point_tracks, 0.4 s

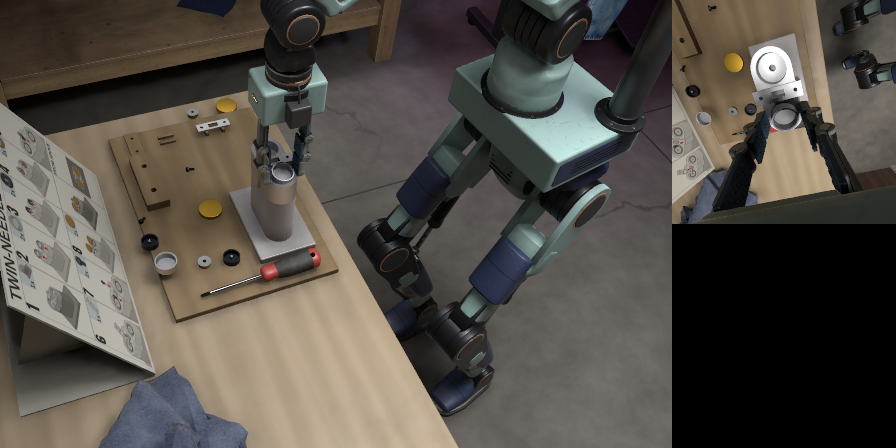R -83 -90 1191, -10 62 78, 90 -27 34, 43. Camera 1851, 9 -63 -77
0: (285.0, 107.1, 1.098)
1: (261.5, 169.7, 1.180)
2: (299.7, 159.7, 1.201)

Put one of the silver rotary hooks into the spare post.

0: (300.2, 115.6, 1.085)
1: (264.7, 168.2, 1.172)
2: (302.7, 160.3, 1.197)
